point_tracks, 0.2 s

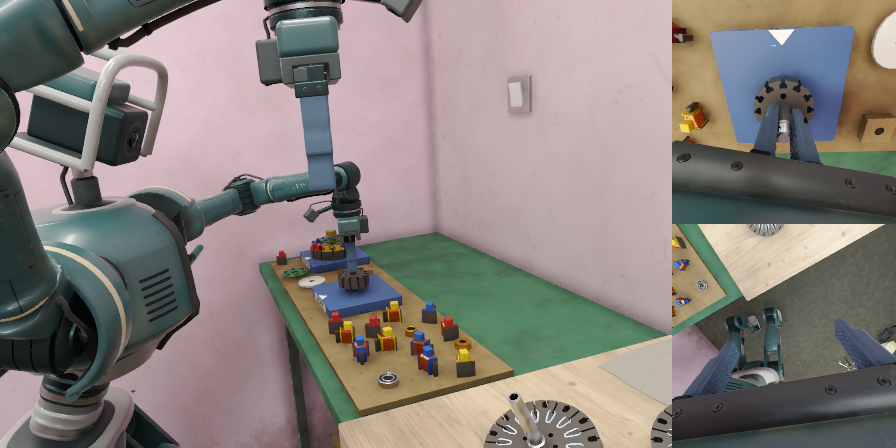R -13 -53 470, 10 97 23, 3 23 -97, 110. L 38 96 1183, 10 97 23, -2 -23 97, 14. Base. Camera 465, -10 -97 -23
0: (306.2, 27.6, 0.443)
1: (320.2, 158.1, 0.534)
2: (320.9, 174.9, 0.407)
10: (346.2, 214.0, 1.155)
11: (350.9, 262.2, 1.200)
12: (351.7, 266.7, 1.166)
base: (0.000, 0.000, 0.000)

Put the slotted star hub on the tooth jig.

0: (305.9, 27.6, 0.442)
1: (320.0, 158.2, 0.533)
2: (320.7, 175.2, 0.406)
10: (346.2, 215.0, 1.155)
11: (350.9, 264.0, 1.192)
12: (351.4, 266.8, 1.173)
